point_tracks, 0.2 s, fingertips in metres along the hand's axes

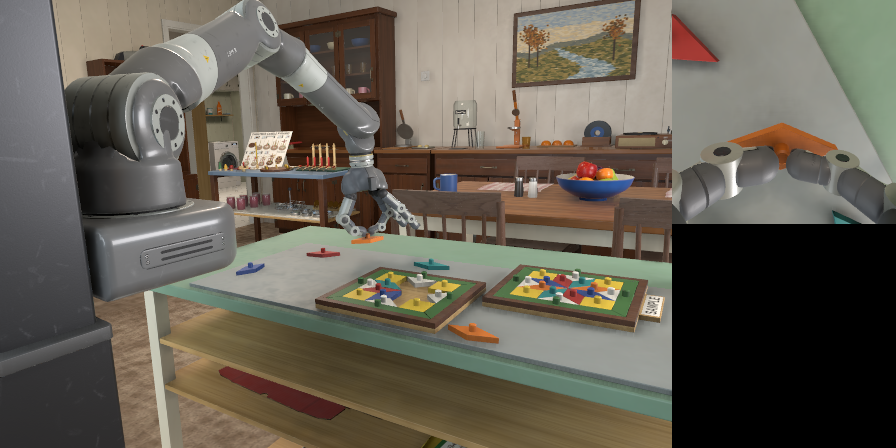R 82 25 1312, 10 97 21, 94 -16 31, 4, tips 0 -16 158, 30 117 164, 0 12 160, -30 121 160. Base. Camera 357, -4 -98 -19
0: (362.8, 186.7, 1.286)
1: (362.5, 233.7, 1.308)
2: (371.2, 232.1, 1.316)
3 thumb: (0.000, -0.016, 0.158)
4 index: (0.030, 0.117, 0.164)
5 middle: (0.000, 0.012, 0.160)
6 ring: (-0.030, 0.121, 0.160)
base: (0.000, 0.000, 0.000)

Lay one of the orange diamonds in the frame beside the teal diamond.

0: (366.8, 188.0, 1.251)
1: (367.2, 236.2, 1.274)
2: (374.1, 234.6, 1.282)
3 thumb: (0.000, -0.011, 0.156)
4 index: (0.030, 0.124, 0.158)
5 middle: (0.000, 0.005, 0.157)
6 ring: (-0.030, 0.126, 0.156)
